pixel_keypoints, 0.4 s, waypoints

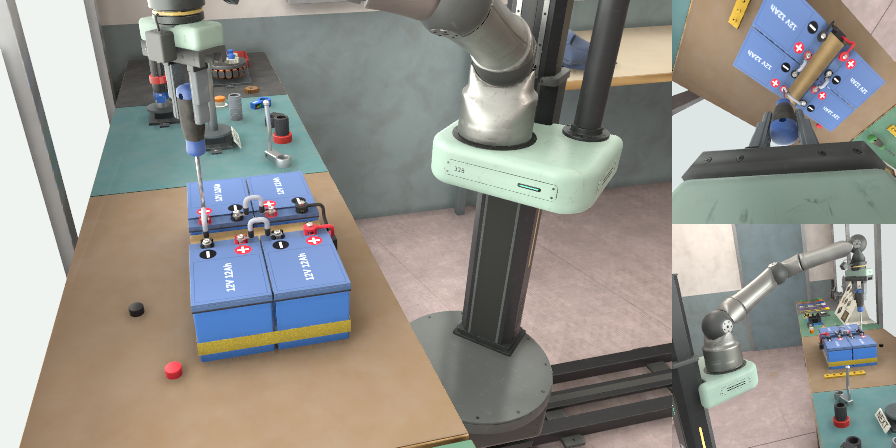R -199 -155 807, 1 87 50, 81 29 -51, 31. Camera 1312, -1 -87 -50

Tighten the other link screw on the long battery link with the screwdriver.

R343189497348325482362326513
